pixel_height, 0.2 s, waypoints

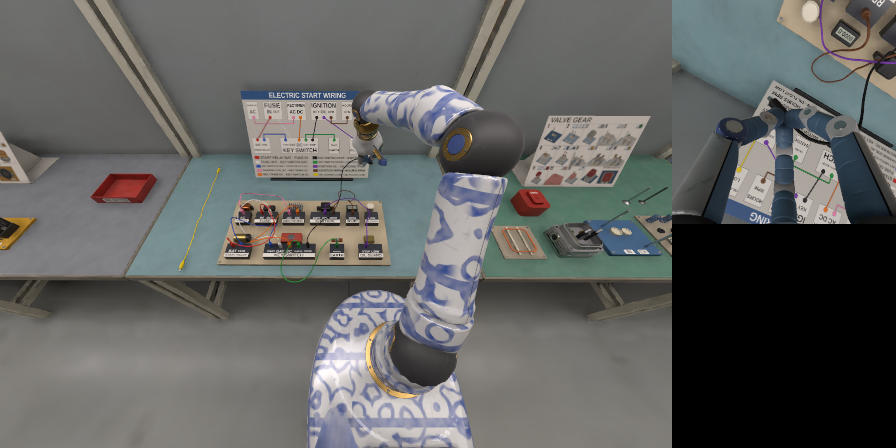R 110 514 639, 14 92 37, -99 12 7, 0, tips 0 -8 148, 7 4 144, -7 4 144. Base. Head 0 55. Camera 770, 0 82 57, 100 0 0

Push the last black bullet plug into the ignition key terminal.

R351163258500516525499t500501498i488495492m513495492 B500500500
